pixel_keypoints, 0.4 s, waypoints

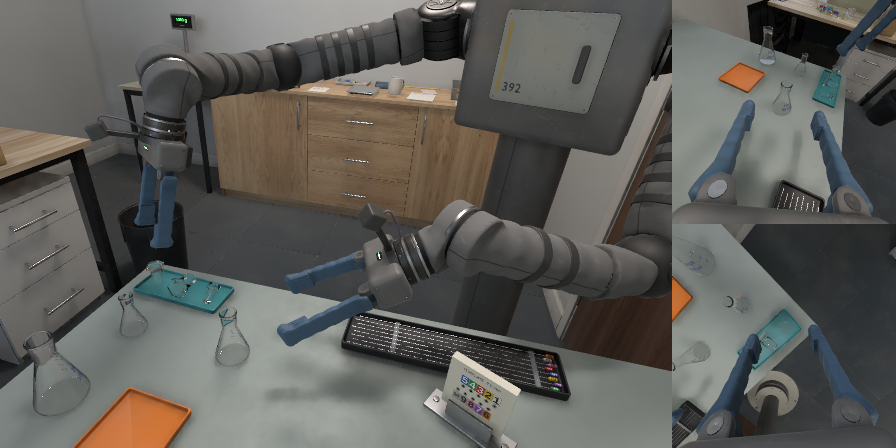R -318 6 679, -25 91 32, -63 -41 66, 76. L -58 115 549, -90 39 19, -3 -49 87, 90. Camera 470, 4 -87 -49

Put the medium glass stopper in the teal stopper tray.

R325376481330500469308460495 L536574500
